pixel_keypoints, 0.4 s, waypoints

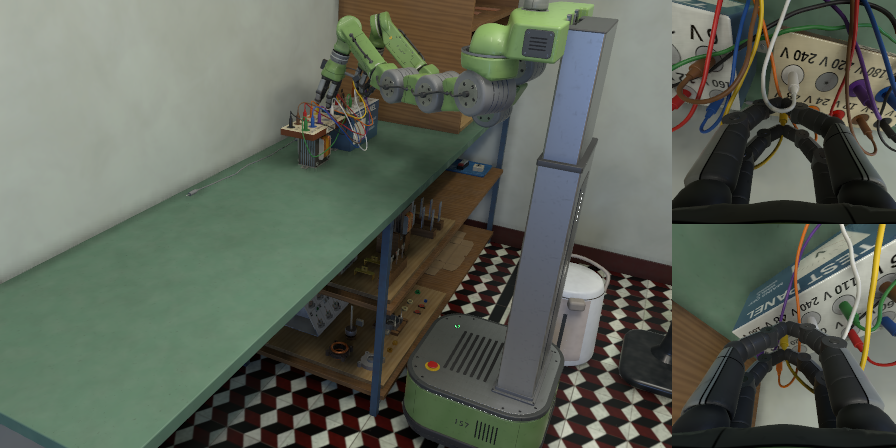R 103 -479 2242, -20 73 65, -84 21 -49, 0, tips 18 -1 145, 18 7 147, -18 5 146, -18 -5 147. L -41 -411 2093, -33 80 51, -30 42 -86, 0, tips 18 2 145, 18 -6 147, -18 -6 147, -18 4 146. Base. Camera 742, 3 -90 -44

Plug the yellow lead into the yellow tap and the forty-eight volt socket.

R534256502530301501525302501t500497498i500493494m500495494r500505494 L497269502486320501488318501t500502497i500507493m500505493r500496494 B500500500
